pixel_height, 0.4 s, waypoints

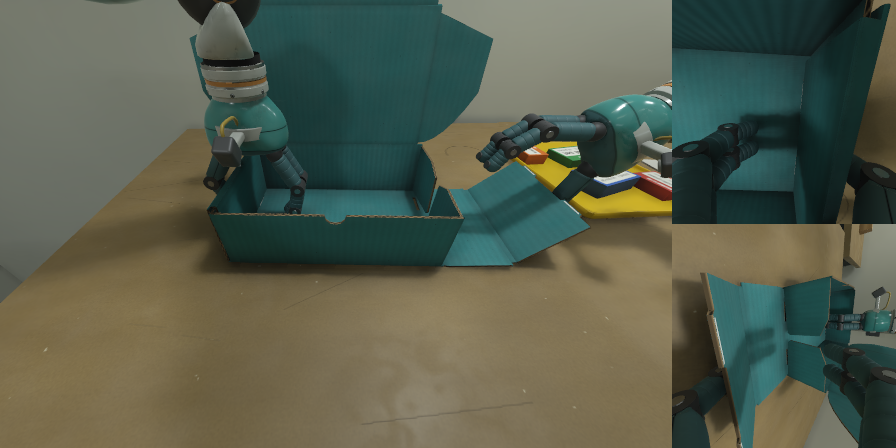R 215 173 280, -82 57 3, -57 -82 1, 82, tips 0 -51 145, 12 48 147, -12 48 147. L -102 215 289, -1 100 0, -100 -1 3, 53, tips 0 37 145, 12 -34 147, -12 -34 147. Base. Head 0 40. Camera 235, 0 64 77, 100 0 0

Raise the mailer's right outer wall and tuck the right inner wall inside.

R488133128500500501502t500499500i500501500m500502500 L263214009500500503510t500500500i500490502m500490502 B500500500
